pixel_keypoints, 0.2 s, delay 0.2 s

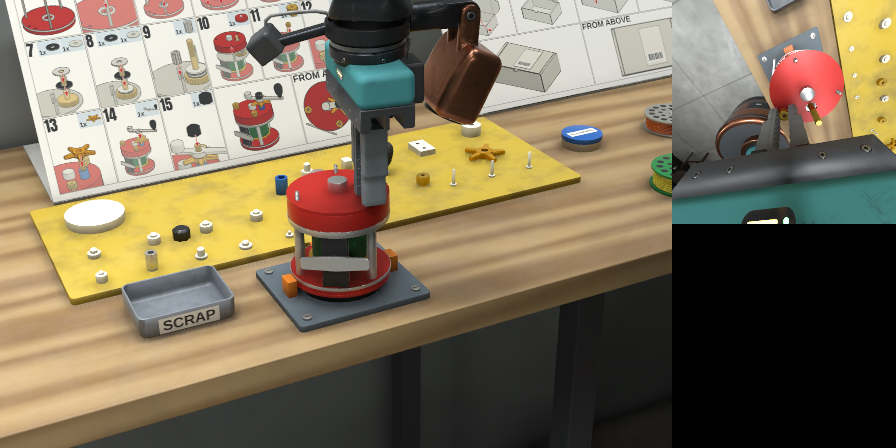R 30 -33 940, 3 89 46, -26 -43 86, 13. Base. Camera 515, -3 -89 -45

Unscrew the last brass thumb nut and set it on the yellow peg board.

R530247500549444511517441489 B500500500
